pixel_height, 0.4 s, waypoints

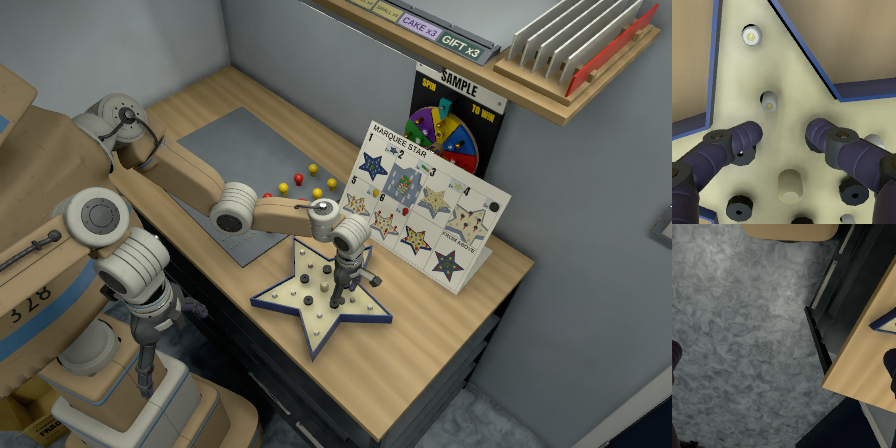R -244 754 364, 0 100 0, 41 0 91, 126, tips 0 -74 146, 0 74 147. L 40 1089 674, -1 100 0, -58 -1 -81, 28, tips 0 23 146, 0 -22 146. Base. Camera 1158, 1 77 64, 100 -1 0

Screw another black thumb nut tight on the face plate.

R175348403 L341296066500399499500t500500500i500500500 B500500500
